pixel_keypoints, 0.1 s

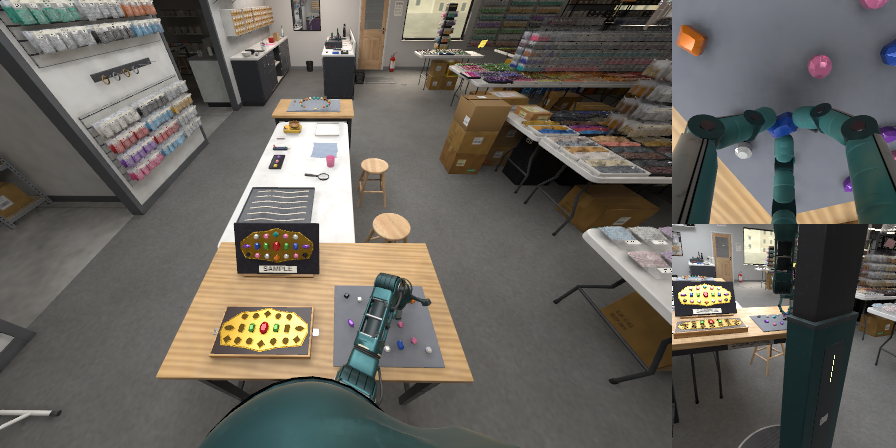R 202 306 816, 0 70 71, -81 42 -42, 18, tips 0 -17 152, 15 9 151, -15 9 152. Base. Head -19 45. Camera 833, 0 -71 -71

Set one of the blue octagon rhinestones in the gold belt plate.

R544597473543620472537625479t500509496i489494494m512493493 B500500500
